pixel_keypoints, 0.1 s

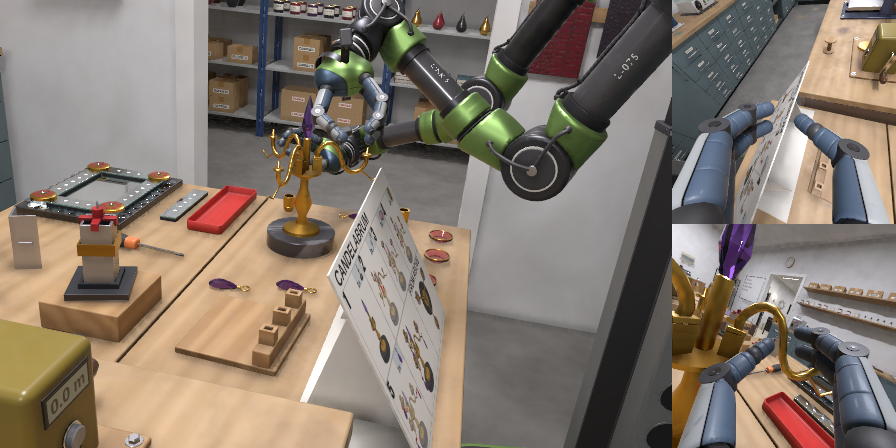R -102 -169 1378, -76 -11 -64, -34 -77 54, 21, tips 0 -19 145, 12 19 147, -12 19 146. L 27 -131 902, 13 83 -53, -99 15 -2, 22, tips 0 20 146, 12 -19 147, -12 -19 147. Base. Camera 602, 9 -91 -39

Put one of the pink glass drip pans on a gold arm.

R495398501457395500451373502t500498500i500500500m500500500 L506273500505365500530360500t500500500i500500500m500500500 B500500500
